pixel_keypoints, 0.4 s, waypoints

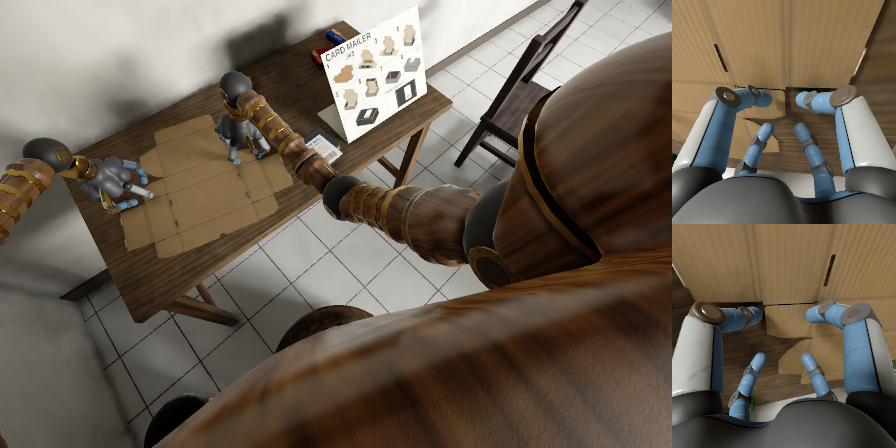R -327 -271 1003, -23 30 93, -92 -36 -11, 89, tips 0 -54 179, 55 0 179, 0 55 179, -55 0 179. L -655 -109 932, 4 18 98, -32 93 -15, 54, tips 0 37 179, 37 0 179, 0 -37 179, -37 0 179. Base. Camera 1632, 0 -42 -91

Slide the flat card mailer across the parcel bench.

R406356504424396505392376502t500495501i499500499m500499499r501500499 L272433502297468501308432502t500503501i500500499m500500499r500500499 B466496500
